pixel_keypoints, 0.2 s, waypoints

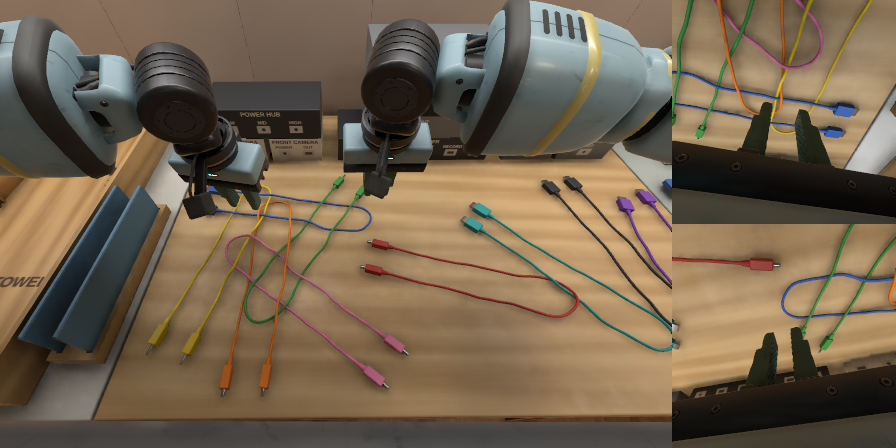R 66 -60 474, 1 43 90, -100 1 1, 17. L -151 -40 474, 3 42 91, -98 -15 10, 27. Base. Head 0 53. Camera 430, 0 -60 -80

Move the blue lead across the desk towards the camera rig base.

R549382532549453525527453525 L378393499395460499421466499 E500499
